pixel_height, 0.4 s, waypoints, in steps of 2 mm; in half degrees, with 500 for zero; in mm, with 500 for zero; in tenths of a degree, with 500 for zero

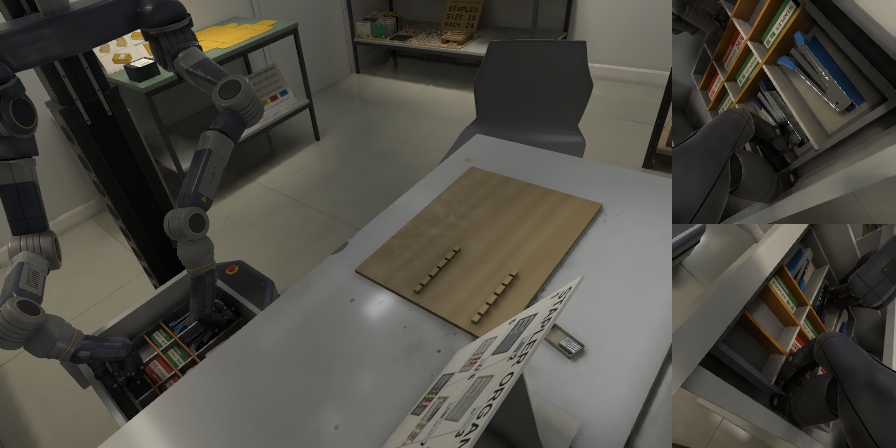R -536 725 501, 10 92 -38, 73 19 65, 1, tips 16 37 124, 24 53 125, 6 54 125, -10 42 56, -22 41 51. L -347 728 651, 52 85 9, 53 -40 75, 3, tips 15 -37 124, 24 -55 124, 7 -56 125, -10 -42 56, -22 -42 51. Base. Camera 1397, -10 61 79, 99 16 0

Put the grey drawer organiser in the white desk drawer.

R125385337501499499507t501496500i501504500m501504500r500499501l500500500 L232317335501500499506t500503500i500498500m500497500r500500500l501501501 B499499500
